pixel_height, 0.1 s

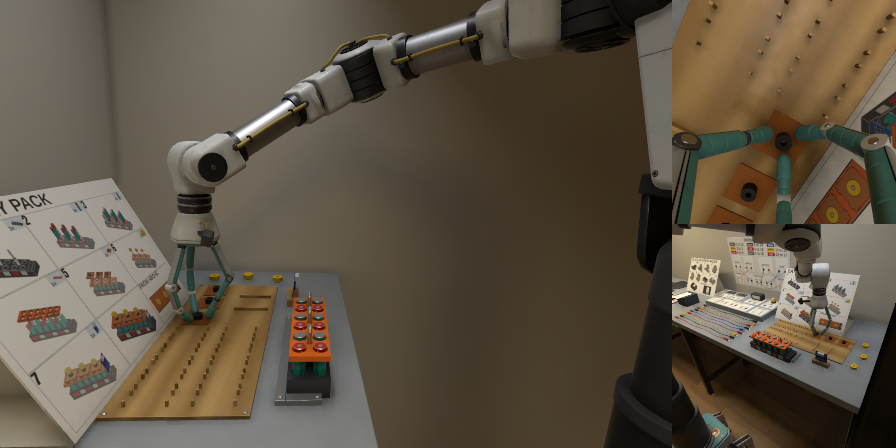R -256 331 667, -1 100 0, -100 -1 -7, 26, tips 0 -20 199, 17 10 199, -17 10 199. Base. Camera 351, 1 21 98, 100 -5 0

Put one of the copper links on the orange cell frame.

R197312019500500500493t500504500i496498500m504498500 B500500500
